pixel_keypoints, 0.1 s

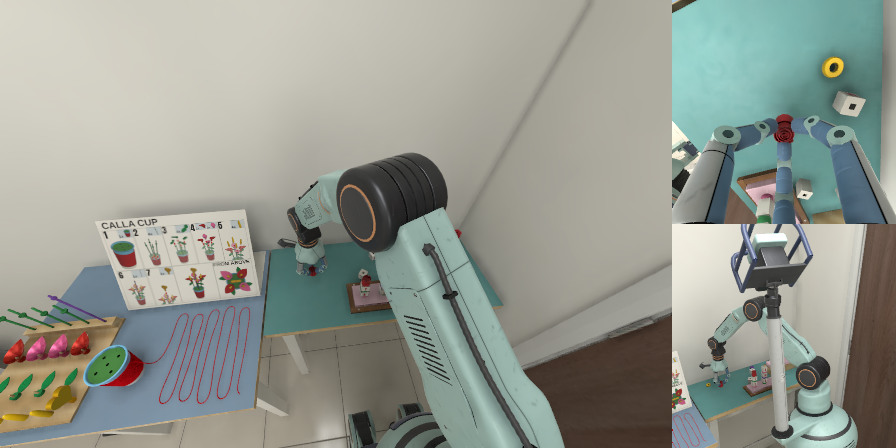R -83 154 772, -1 69 72, 67 -53 51, 20, tips 0 -17 147, 16 9 146, -16 9 147. Base. Camera 1523, 0 -69 -72

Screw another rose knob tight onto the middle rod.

R479528471480567476483558471t500504498i493497497m506496497 B500500500
